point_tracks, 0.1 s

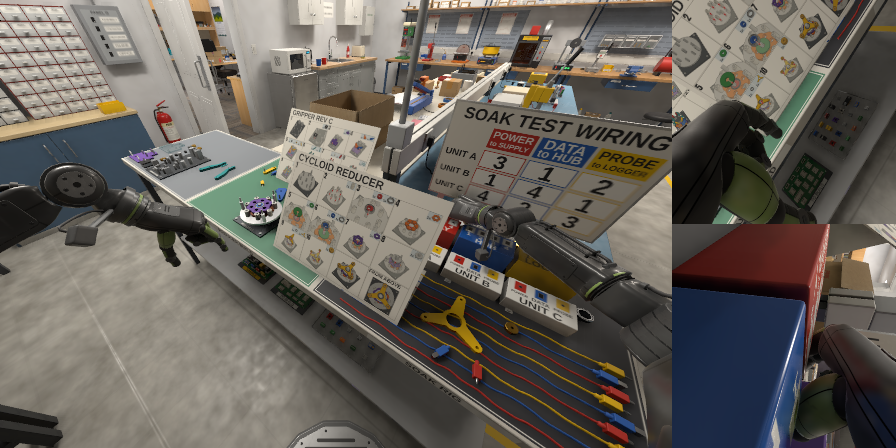R 408 -29 751, 41 3 91, -82 -42 39, 17, tips 14 31 124, 23 62 125, 6 64 125, -10 40 63, -21 39 57. L -301 67 498, 0 75 67, -90 28 -32, 57, tips 15 2 124, 15 -96 125, 6 -43 74, -10 -40 66, -21 -39 60. Base. Head 0 41. Camera 1401, 0 -75 -66
0: (460.1, 211.9, 0.642)
1: (462.4, 216.7, 0.744)
2: (451.0, 212.3, 0.758)
3: (0.014, 0.031, 0.124)
4: (0.023, 0.062, 0.125)
5: (0.006, 0.064, 0.125)
6: (-0.010, 0.040, 0.063)
7: (-0.021, 0.039, 0.057)
10: (173.6, 210.9, 0.418)
11: (180.1, 258.9, 0.486)
12: (218.0, 247.6, 0.510)
13: (0.015, 0.002, 0.124)
14: (0.015, -0.096, 0.125)
15: (0.006, -0.043, 0.074)
16: (-0.010, -0.040, 0.066)
17: (-0.021, -0.039, 0.060)
base: (0.000, 0.000, 0.000)
head: (0.001, 0.721)

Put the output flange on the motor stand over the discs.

0: (460.2, 211.6, 0.641)
1: (460.3, 215.4, 0.746)
2: (453.5, 212.7, 0.755)
3: (0.017, 0.050, 0.118)
4: (0.022, 0.053, 0.123)
5: (0.005, 0.053, 0.121)
6: (-0.010, 0.040, 0.060)
7: (-0.020, 0.040, 0.054)
10: (173.7, 210.9, 0.418)
11: (180.2, 258.9, 0.486)
12: (217.9, 247.6, 0.510)
15: (0.006, -0.044, 0.074)
head: (0.003, 0.720)
